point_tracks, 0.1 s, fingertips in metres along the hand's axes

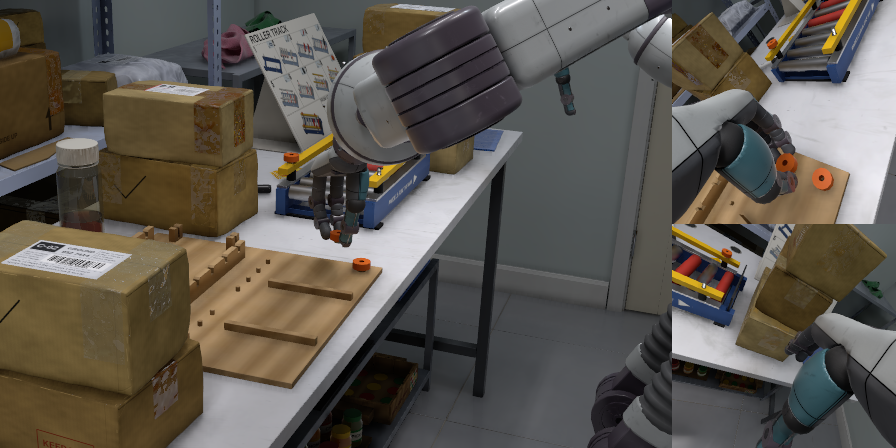R 433 -260 2068, -3 94 35, -80 -23 55, 119, tips 21 -14 152, 30 130 154, 6 130 155. L 4 10 1556, -3 94 35, 50 31 -81, 21, tips 21 -35 153, 34 -77 155, 9 -76 154. Base. Camera 617, 3 -94 -34
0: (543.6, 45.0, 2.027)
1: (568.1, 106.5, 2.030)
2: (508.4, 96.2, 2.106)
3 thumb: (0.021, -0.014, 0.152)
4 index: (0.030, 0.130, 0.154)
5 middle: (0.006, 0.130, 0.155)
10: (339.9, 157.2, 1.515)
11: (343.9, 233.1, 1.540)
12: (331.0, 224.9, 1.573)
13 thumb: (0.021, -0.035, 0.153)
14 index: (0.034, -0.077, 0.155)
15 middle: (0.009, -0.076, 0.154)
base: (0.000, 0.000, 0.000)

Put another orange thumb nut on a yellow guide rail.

0: (543.7, 45.1, 2.027)
1: (568.2, 106.6, 2.030)
2: (508.6, 96.3, 2.107)
10: (343.9, 126.2, 1.513)
11: (346.5, 201.2, 1.544)
12: (336.6, 196.8, 1.564)
13 thumb: (0.022, -0.044, 0.151)
14 index: (0.033, -0.071, 0.154)
15 middle: (0.009, -0.074, 0.153)
